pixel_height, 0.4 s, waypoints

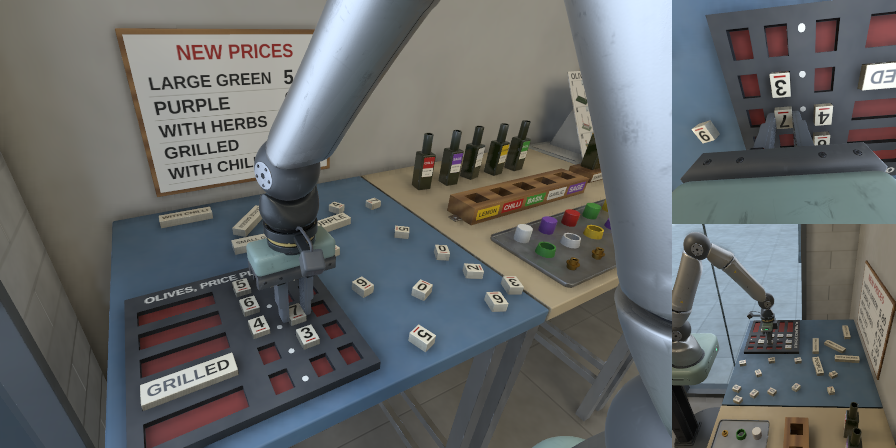R -53 382 402, 0 100 0, -89 0 -46, 23. Base. Camera 413, 1 50 86, 100 -2 0

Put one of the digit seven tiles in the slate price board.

R294309028500500500515 B500500500
